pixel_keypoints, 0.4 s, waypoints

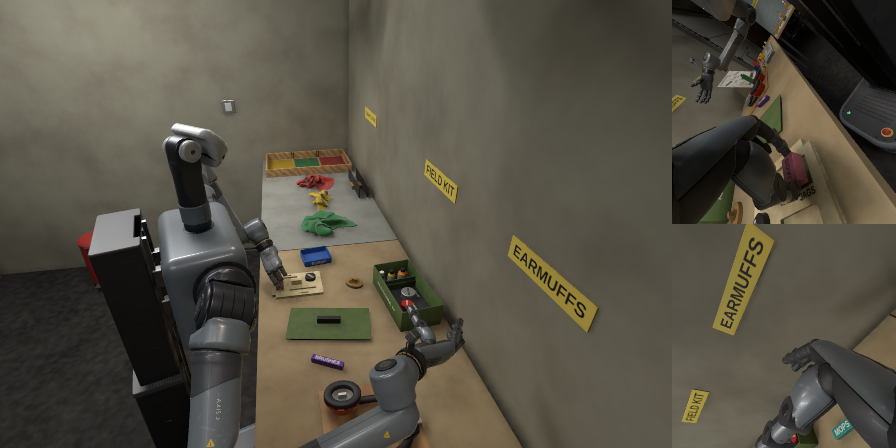R 226 217 851, 10 -51 85, 93 34 10, 96, tips 17 -13 122, 29 106 123, 6 107 125, -18 107 121. L -213 220 1404, 37 79 49, -33 -38 86, 21, tips 16 -19 123, 25 -69 125, 6 -45 63, -13 -42 57. Base. Camera 1709, -1 -88 -48

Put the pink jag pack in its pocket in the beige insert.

R604703500t500500500i500500500m500500500r500500500 L429553503443585498444590508t504480496i498519495m500500500r500501501 B500500500
